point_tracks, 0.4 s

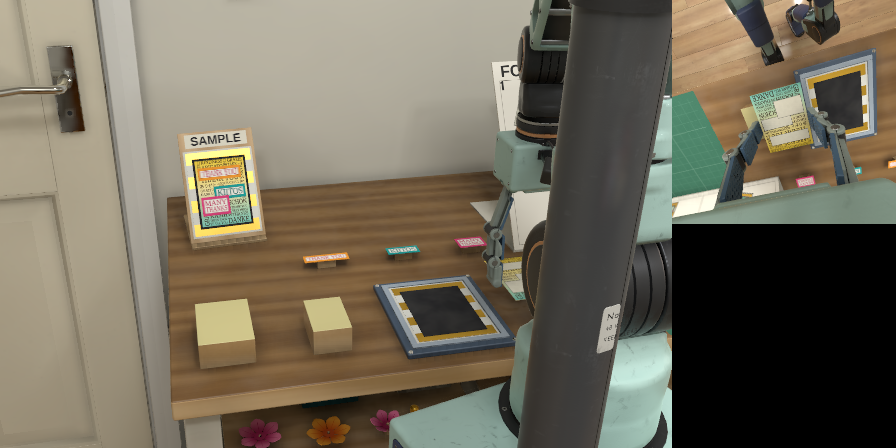R 252 57 1004, 1 90 43, -98 10 -18, 77. Camera 1355, 0 -90 -43
0: (535.7, 181.5, 0.952)
1: (560.6, 262.0, 1.012)
2: (491.8, 269.9, 0.995)

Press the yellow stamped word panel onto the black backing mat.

0: (462.8, 188.9, 0.952)
1: (490.1, 269.6, 1.011)
2: (422.7, 276.8, 0.994)
